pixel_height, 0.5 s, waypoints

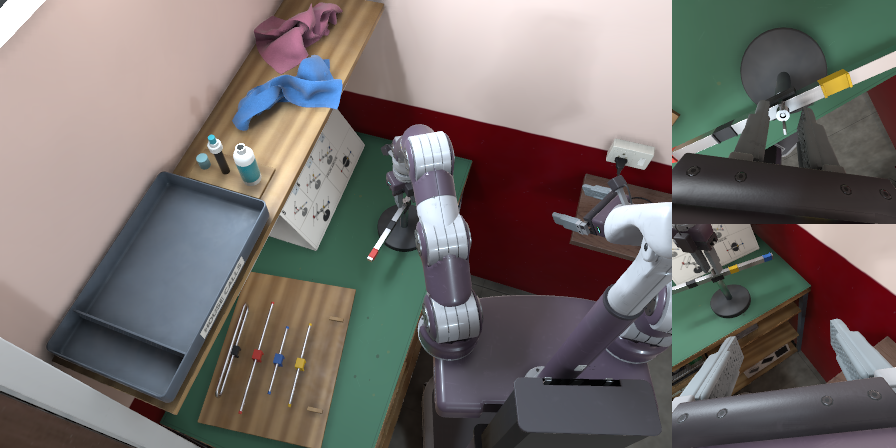R 454 1141 702, -48 57 66, 76 -10 64, 94. L 76 1311 849, 0 100 -1, 93 0 36, 32. Base. Camera 1475, -8 86 51, 100 9 0

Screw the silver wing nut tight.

R573204334 L405198165500382500513
